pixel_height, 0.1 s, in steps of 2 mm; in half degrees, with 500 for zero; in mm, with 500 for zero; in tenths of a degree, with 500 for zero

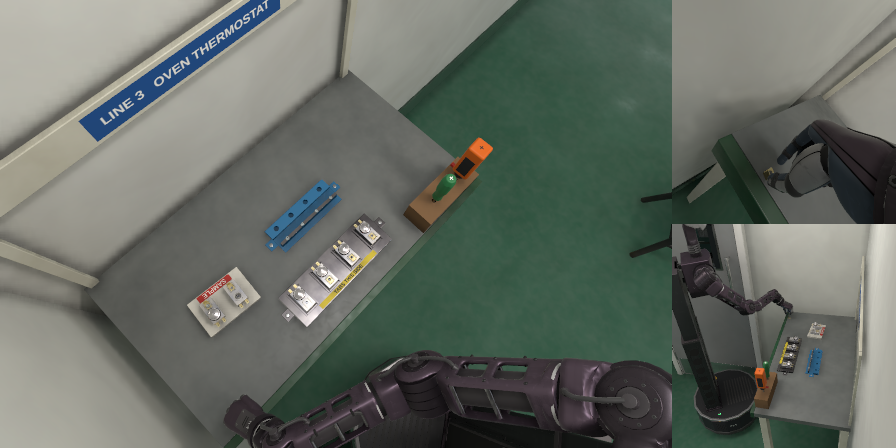R -128 967 -105, 0 100 0, -90 0 44, 6, tips 13 26 105, 13 52 106, 6 37 62, -8 33 55, -18 32 50. Base. Camera 1824, 6 95 32, 100 -6 0

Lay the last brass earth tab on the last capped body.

R245416424500499500499t500500500i500500500m500500500r500500500l500500499 B500500500
